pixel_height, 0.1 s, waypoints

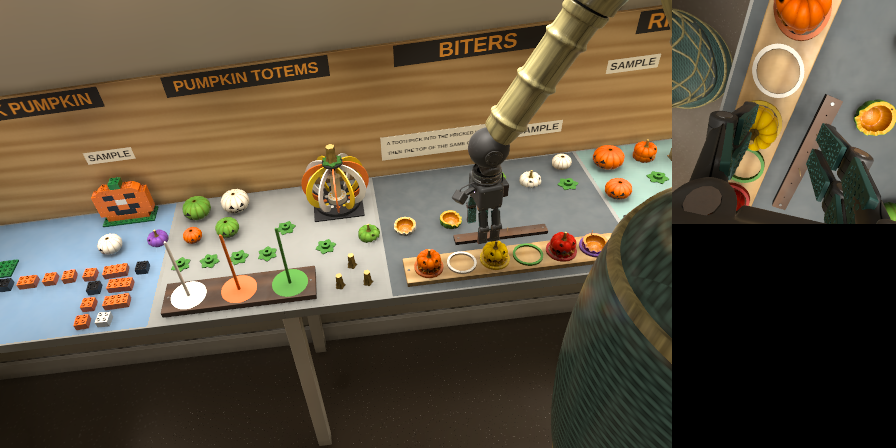R 247 948 995, 0 100 0, -15 0 99, 64. Base. Camera 1054, -8 67 74, 99 12 0

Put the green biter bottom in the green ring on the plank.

R464210096499440500513 B500500499
